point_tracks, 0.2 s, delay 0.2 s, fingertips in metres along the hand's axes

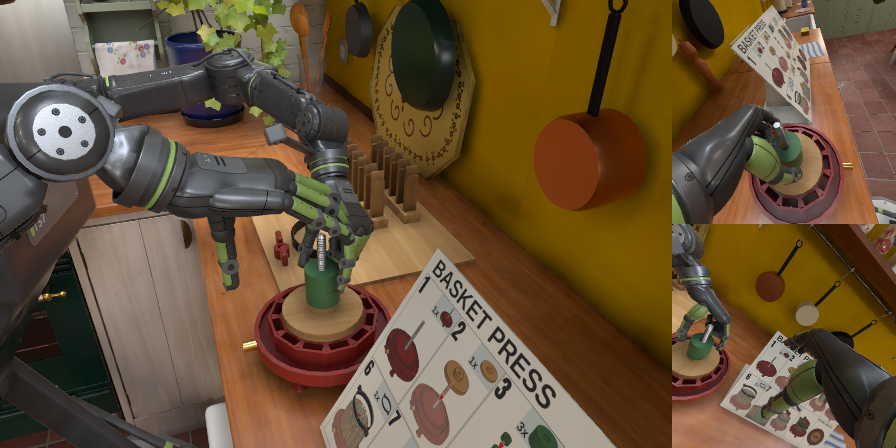R -52 27 503, 31 75 59, 88 -46 13, 96, tips 15 -12 123, 21 106 124, 4 106 125, -13 107 122, -28 104 102. L -20 69 740, -30 93 22, -67 -37 65, 45, tips 15 -6 125, 15 -88 126, 7 -44 73, -10 -40 62, -22 -39 56. Base. Camera 1502, -1 -86 -51
0: (230.4, 149.7, 0.432)
1: (229.9, 277.7, 0.496)
2: (333.6, 223.0, 0.510)
3 thumb: (0.015, -0.012, 0.123)
4 index: (0.021, 0.106, 0.124)
5 middle: (0.004, 0.106, 0.125)
6 ring: (-0.013, 0.107, 0.122)
7 little: (-0.028, 0.104, 0.102)
10: (346.3, 193.3, 0.714)
11: (307.1, 261.1, 0.761)
12: (335.9, 280.2, 0.719)
13 thumb: (0.015, -0.006, 0.125)
14 index: (0.015, -0.088, 0.126)
15 middle: (0.007, -0.044, 0.073)
16 ring: (-0.010, -0.040, 0.062)
17 little: (-0.022, -0.039, 0.056)
base: (0.000, 0.000, 0.000)

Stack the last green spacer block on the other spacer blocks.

0: (230.5, 149.7, 0.432)
1: (229.9, 277.8, 0.495)
2: (333.6, 223.1, 0.510)
10: (353.1, 169.2, 0.718)
11: (313.7, 238.1, 0.765)
12: (342.7, 255.7, 0.723)
14 index: (0.015, -0.087, 0.126)
16 ring: (-0.010, -0.040, 0.064)
17 little: (-0.021, -0.039, 0.059)
